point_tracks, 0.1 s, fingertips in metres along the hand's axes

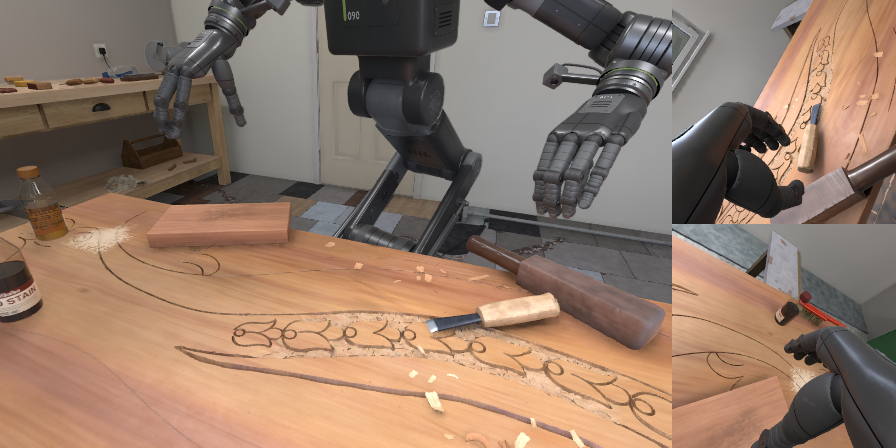R -201 -157 571, 0 90 44, -67 33 -67, 96, tips 15 -12 123, 21 106 124, 4 106 125, -13 107 122, -28 104 102. L 289 -28 461, -6 97 25, 83 -9 54, 43, tips 16 -23 124, 21 -79 125, 4 -83 125, -12 -87 122, -27 -89 109. Camera 339, 0 -90 -44
0: (195.2, 38.8, 0.518)
1: (239.1, 118.8, 0.609)
2: (172.9, 129.4, 0.532)
3 thumb: (0.015, -0.012, 0.123)
4 index: (0.021, 0.106, 0.124)
5 middle: (0.004, 0.106, 0.125)
6 ring: (-0.013, 0.107, 0.122)
7 little: (-0.028, 0.104, 0.102)
10: (582.8, 103.2, 0.430)
11: (572.2, 200.2, 0.478)
12: (548.0, 203.0, 0.444)
13 thumb: (0.016, -0.023, 0.124)
14 index: (0.021, -0.079, 0.125)
15 middle: (0.004, -0.083, 0.125)
16 ring: (-0.012, -0.087, 0.122)
17 little: (-0.027, -0.089, 0.109)

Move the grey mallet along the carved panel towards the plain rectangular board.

0: (195.2, 38.8, 0.517)
1: (239.1, 118.8, 0.609)
2: (172.9, 129.4, 0.531)
10: (588.7, 131.0, 0.439)
11: (583.1, 225.4, 0.486)
12: (548.3, 227.6, 0.443)
13 thumb: (0.015, -0.007, 0.125)
14 index: (0.021, -0.087, 0.126)
15 middle: (0.004, -0.086, 0.125)
17 little: (-0.027, -0.090, 0.109)
